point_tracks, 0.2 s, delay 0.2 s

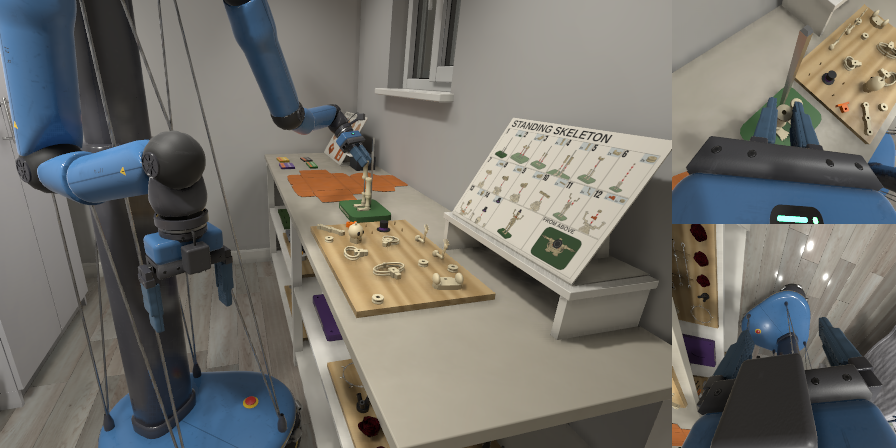R -215 126 584, -3 94 35, -74 22 -63, 94. L 107 -223 1391, 56 81 -19, -64 27 -72, 22. Base. Camera 466, 2 -94 -35
0: (182.9, 232.8, 0.542)
1: (226.6, 294.0, 0.620)
2: (152.4, 321.1, 0.548)
10: (346.0, 135.0, 1.414)
11: (361.4, 161.6, 1.376)
12: (368.2, 159.8, 1.406)
base: (0.000, 0.000, 0.000)

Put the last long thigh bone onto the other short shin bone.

10: (345.8, 136.2, 1.416)
11: (363.0, 162.3, 1.386)
12: (366.2, 161.4, 1.400)
